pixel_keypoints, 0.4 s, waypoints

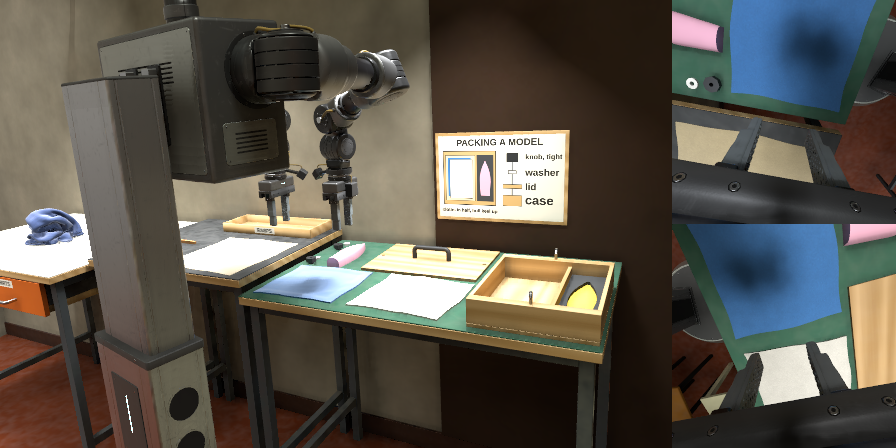R 18 -2 1506, 7 97 23, 52 -23 82, 50. L -164 -14 1618, 7 97 23, -52 24 -82, 50. Base. Camera 535, -7 -97 -23

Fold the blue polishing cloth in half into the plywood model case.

R508524523504591524516579523 L444516519441580519454568519 B500500500
